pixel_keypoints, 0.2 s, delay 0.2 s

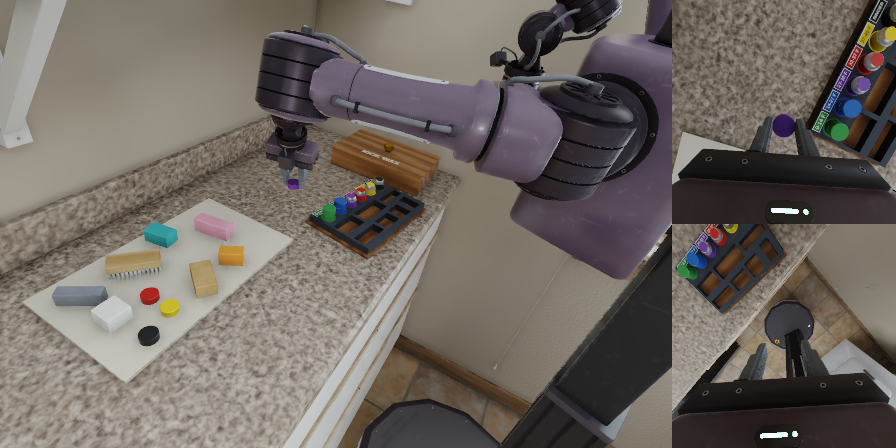R 323 -161 778, -13 80 59, 94 -9 32, 48. L -103 -106 941, -4 61 79, 95 27 -16, 31. Base. Camera 577, 13 -80 -59

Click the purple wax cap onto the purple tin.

R680292500 L494379533499437527493433526
